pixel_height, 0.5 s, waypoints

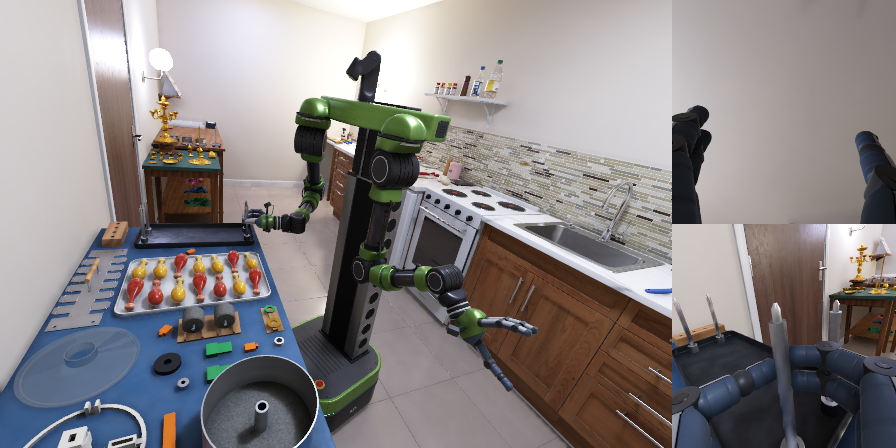R -321 530 1223, -90 4 43, 43 -1 90, 6, tips 0 -12 129, 12 10 129, -12 11 129. L 465 461 491, 47 -8 -88, 4 100 -7, 126, tips 0 75 145, 12 -74 147, -12 -74 147. Base. Camera 652, 6 39 92, 99 -15 0

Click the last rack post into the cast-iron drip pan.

R244216112500500500494t500511493i500493497m500493497 L515357190500500500500 B500500500
